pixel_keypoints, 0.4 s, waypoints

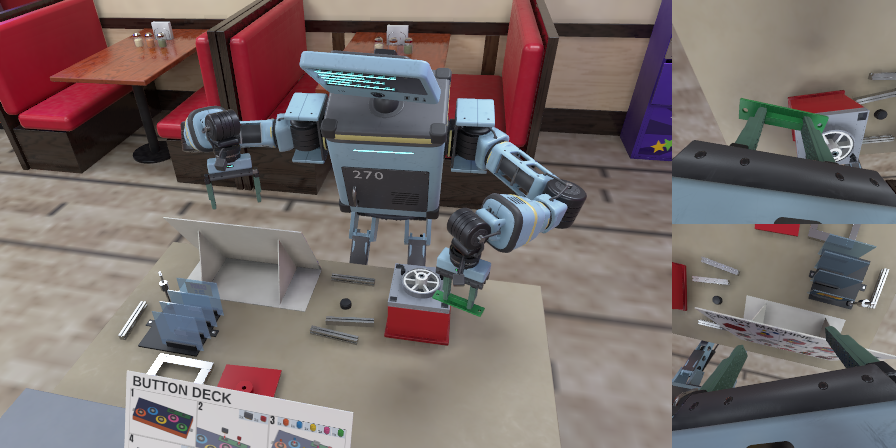R -270 -63 1357, 8 90 44, -97 16 -16, 110. L 292 177 1193, 4 80 59, -84 -30 46, 49. Base. Camera 1074, -5 -81 -58

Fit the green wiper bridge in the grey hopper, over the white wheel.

R393401501424458501376469501 L626551500609603498632615502 B483453538
